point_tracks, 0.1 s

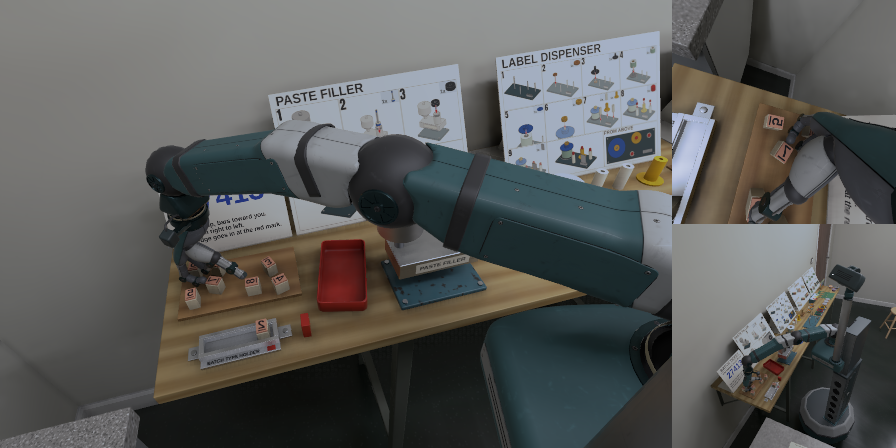R -217 106 724, 58 70 41, -76 29 59, 55, tips 15 -12 123, 23 76 99, 6 40 64. Camera 576, -7 -75 -66
0: (171.9, 235.7, 0.675)
1: (232.2, 275.2, 0.702)
2: (209.0, 283.2, 0.746)
3: (0.015, -0.012, 0.123)
4: (0.023, 0.076, 0.099)
5: (0.006, 0.040, 0.064)

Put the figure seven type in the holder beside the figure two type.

0: (173.6, 237.9, 0.679)
1: (233.5, 277.1, 0.706)
2: (210.3, 284.9, 0.750)
